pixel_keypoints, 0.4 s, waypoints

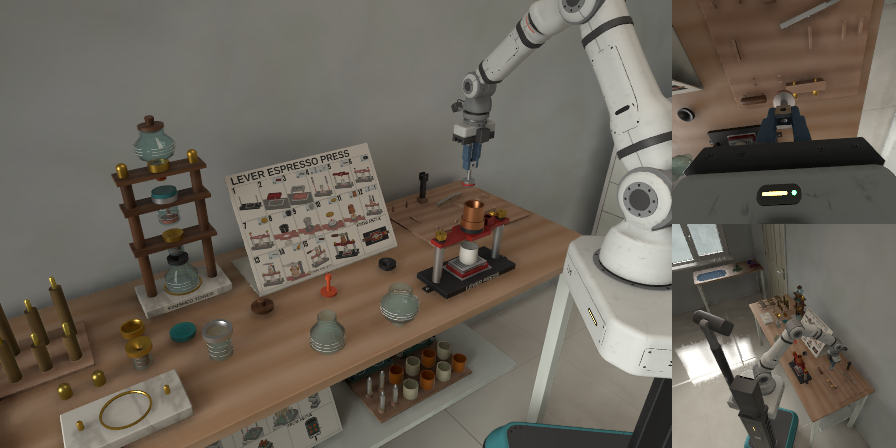R 383 -171 1402, 3 88 48, 88 -25 41, 20. Base. Camera 717, -2 -88 -47

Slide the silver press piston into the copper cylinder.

R647334385638405392645402387
